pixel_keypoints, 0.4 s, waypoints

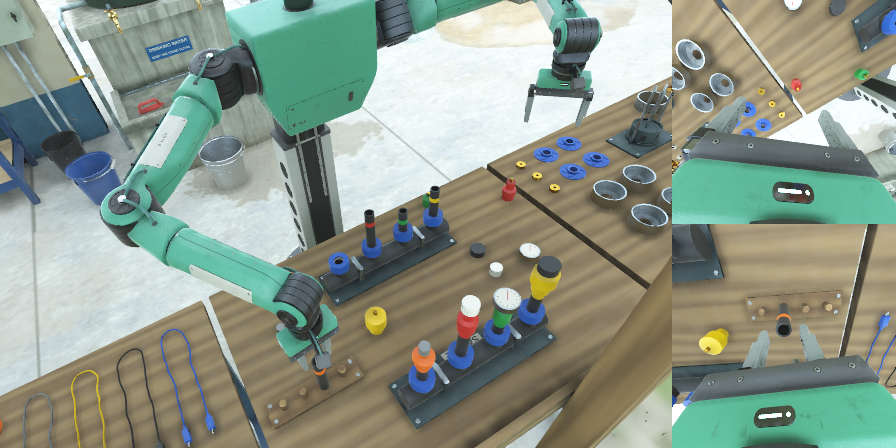R -43 275 903, 11 69 71, -82 47 -33, 45. L 544 -265 1092, 11 69 72, -95 -15 29, 108. Base. Camera 983, -11 -68 -72

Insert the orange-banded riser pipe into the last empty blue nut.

R473664531 L727275500 B500500500
